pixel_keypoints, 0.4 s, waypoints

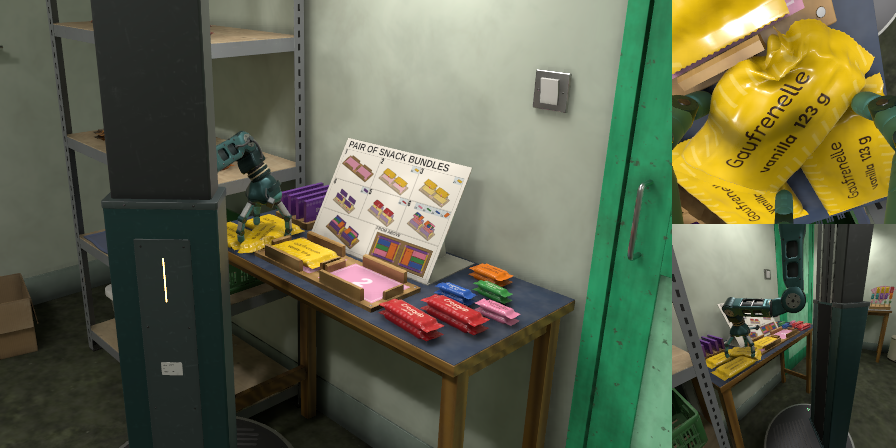R -204 19 1973, -9 92 39, -97 -17 18, 126, tips 0 -72 152, 61 35 153, -62 36 153. Base. Camera 730, 1 -94 -34

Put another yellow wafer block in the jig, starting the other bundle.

R427449498446515500404504498t500511500i488493500m514492500 B500500500
